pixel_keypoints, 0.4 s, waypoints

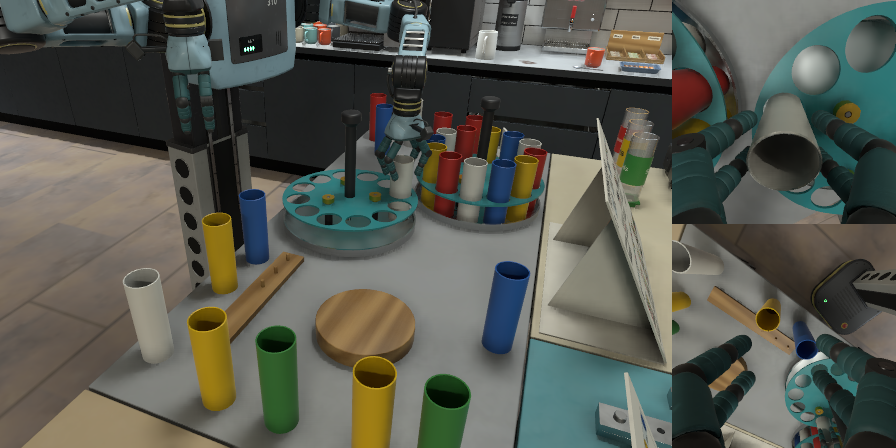R -232 -179 840, 0 87 50, -24 -49 84, 54, tips 18 -35 131, 19 35 131, -19 35 131, -19 -35 131. L 152 -125 1151, 0 87 49, -90 22 -39, 45, tips 19 31 130, 19 -30 130, -19 -31 131, -19 31 131. Base. Camera 593, 0 -87 -50

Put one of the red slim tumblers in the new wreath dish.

R352228500362349503362331498t500500500i500500500m500500500r500501500 L568334495551415494578406496t499504501i500495501m500495500r500504500 B500500500
